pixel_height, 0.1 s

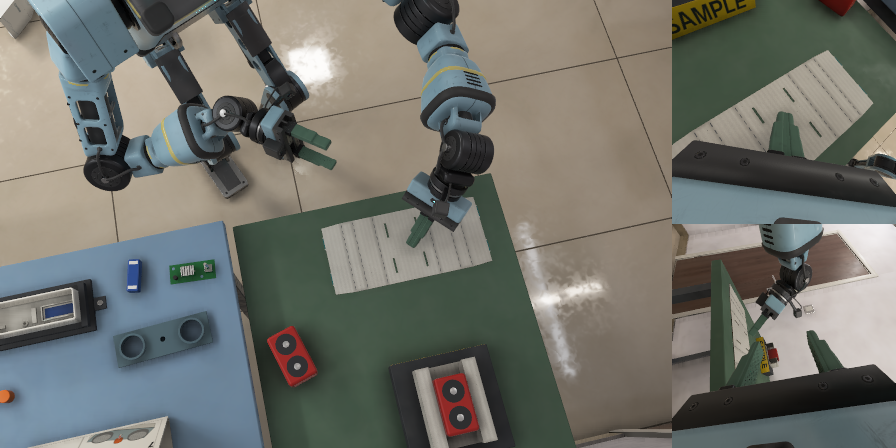R -23 1121 487, 86 -18 -48, -13 -98 13, 62. L 143 1191 340, -36 77 -53, -82 0 57, 0. Camera 1227, 0 95 30, 100 0 0

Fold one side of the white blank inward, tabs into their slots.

R324160067518535503500 L413238037500500500501
